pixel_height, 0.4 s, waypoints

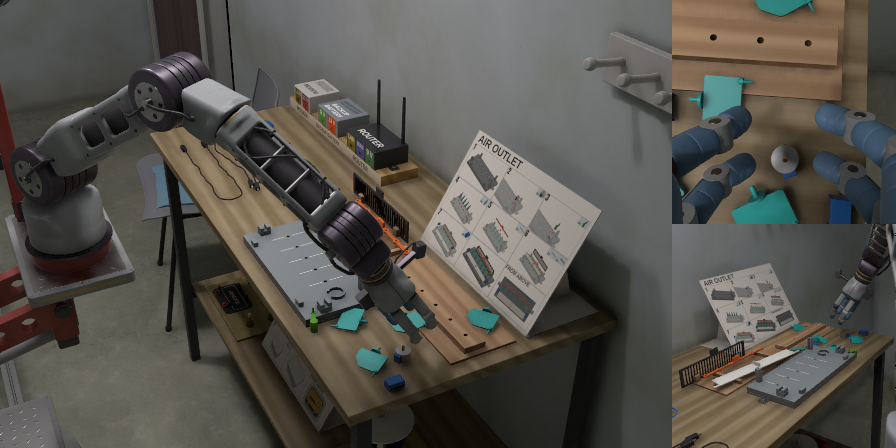R 116 902 1148, 42 87 26, 52 1 -85, 41, tips 18 -28 146, 18 29 146, -18 29 146, -18 -29 146. Base. Camera 980, -1 52 85, 100 1 0

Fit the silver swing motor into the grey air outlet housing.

R409342028500499500501t500500500i500500500m500500500r500500500 B500500500
